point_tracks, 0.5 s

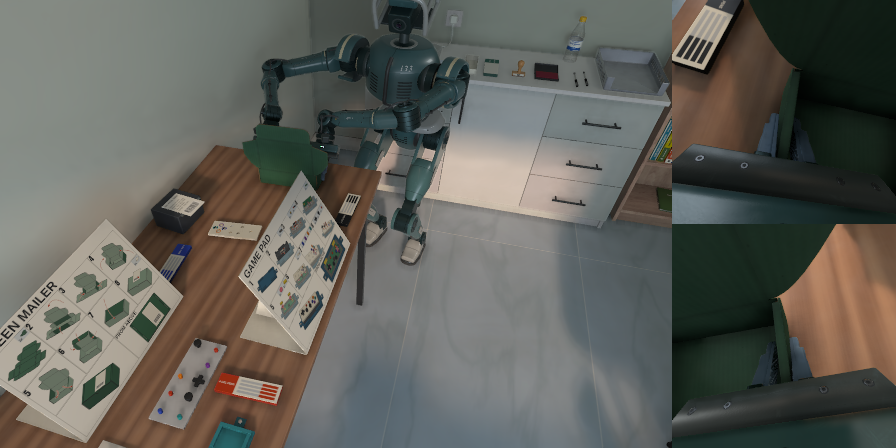R -259 -199 1724, -12 99 6, -98 -13 15, 17. L -61 -172 1692, -16 98 8, -97 -17 18, 16. Base. Camera 1048, -1 -73 -68
0: (268.6, 136.8, 1.717)
1: (269.8, 169.8, 1.721)
2: (260.1, 168.6, 1.727)
10: (323.4, 142.8, 1.683)
11: (313.5, 175.0, 1.696)
12: (323.1, 176.5, 1.689)
base: (0.000, 0.000, 0.000)

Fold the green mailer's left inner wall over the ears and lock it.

0: (269.3, 140.9, 1.731)
1: (270.6, 173.5, 1.733)
2: (261.1, 172.5, 1.738)
10: (322.8, 143.2, 1.687)
11: (315.3, 175.7, 1.693)
12: (320.7, 176.4, 1.690)
